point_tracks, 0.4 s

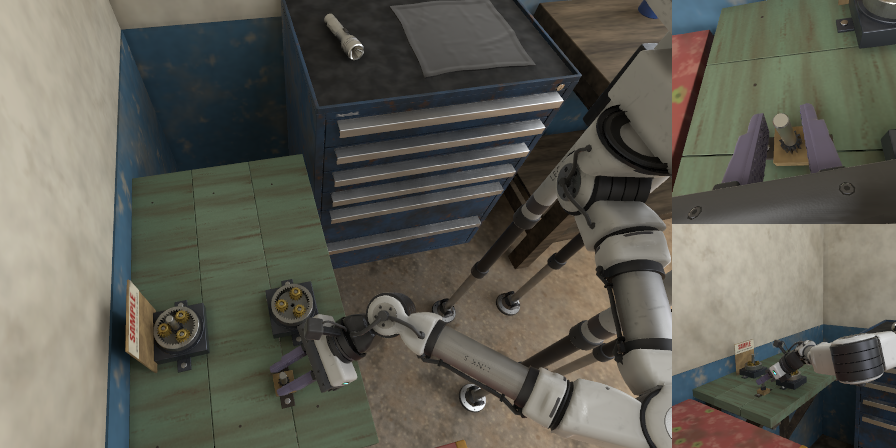R -91 260 696, -79 54 28, -38 -80 47, 29. Camera 786, 6 -53 -85
0: (337.6, 344.4, 0.662)
1: (285.9, 391.4, 0.685)
2: (276.7, 363.3, 0.708)

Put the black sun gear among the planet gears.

0: (337.4, 344.2, 0.662)
1: (282.9, 382.7, 0.691)
2: (279.1, 371.2, 0.701)
